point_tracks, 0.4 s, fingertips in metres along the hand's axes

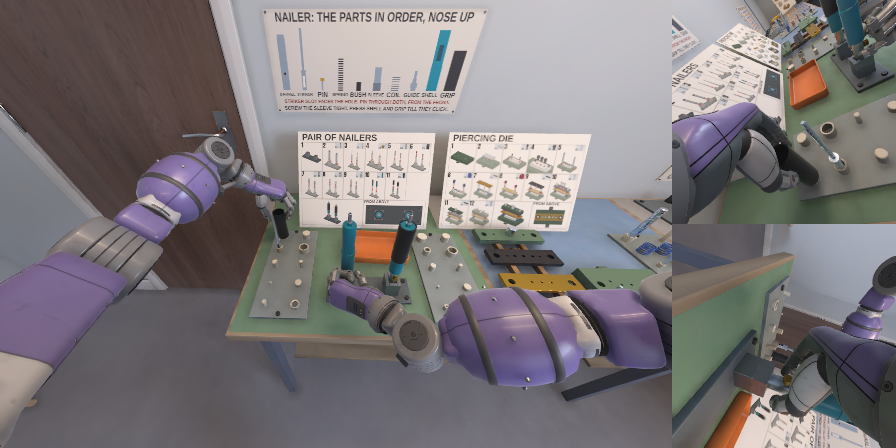R 25 119 527, 2 -38 92, -100 -1 1, 18, tips 15 24 124, 15 70 125, 7 43 73, -10 40 66. L -166 -24 651, 4 71 71, -97 19 -14, 32, tips 15 -23 125, 24 -70 125, 7 -70 126, -10 -43 56. Base. Head 10 42. Camera 1295, 0 -74 -67
0: (347.5, 311.4, 0.416)
1: (353.7, 273.5, 0.527)
2: (337.7, 273.3, 0.528)
3 thumb: (0.015, 0.024, 0.124)
4 index: (0.015, 0.070, 0.125)
5 middle: (0.007, 0.043, 0.073)
6 ring: (-0.010, 0.040, 0.066)
10: (267.4, 179.9, 0.566)
11: (268.9, 216.4, 0.647)
12: (287.0, 213.0, 0.655)
13 thumb: (0.015, -0.023, 0.125)
14 index: (0.024, -0.070, 0.125)
15 middle: (0.007, -0.070, 0.126)
16 ring: (-0.010, -0.043, 0.056)
base: (0.000, 0.000, 0.000)
head: (0.173, 0.733)

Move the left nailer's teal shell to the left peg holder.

0: (347.5, 311.2, 0.417)
1: (353.7, 273.4, 0.527)
2: (337.8, 273.2, 0.528)
5 middle: (0.007, 0.043, 0.074)
10: (268.9, 159.1, 0.508)
11: (268.6, 202.4, 0.589)
12: (291.8, 198.3, 0.597)
13 thumb: (0.015, -0.018, 0.125)
14 index: (0.024, -0.075, 0.125)
15 middle: (0.007, -0.075, 0.126)
16 ring: (-0.010, -0.041, 0.062)
